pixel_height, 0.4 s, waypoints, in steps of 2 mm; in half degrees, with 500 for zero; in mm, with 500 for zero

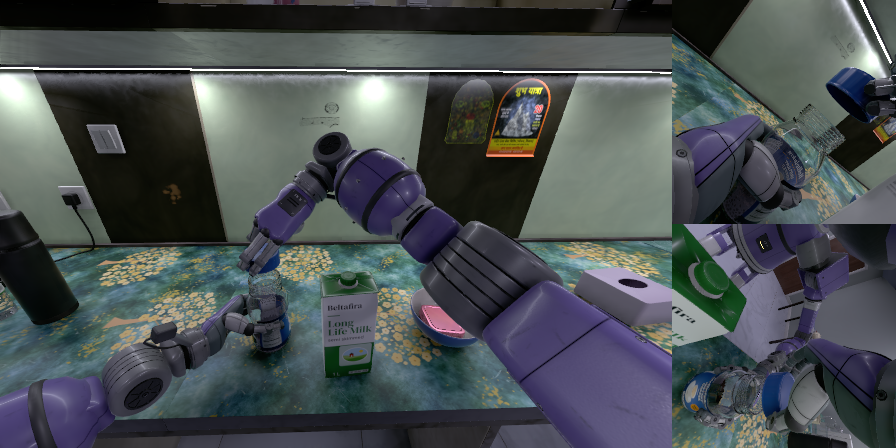R -132 217 353, -57 80 18, -32 -1 -95, 58, tips 15 10 125, 24 83 126, 6 84 125, -10 44 56. L -122 355 356, 95 20 23, 23 0 -97, 55, tips 16 -12 124, 20 -84 124, 5 -81 125, -13 -88 121. Camera 1230, 0 40 92, 100 0 0

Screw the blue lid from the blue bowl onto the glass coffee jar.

R263259502500500500486t501520498i499490499m500489498r500499500 L277311437499499500485t503455486i501524497m500517496r500508500
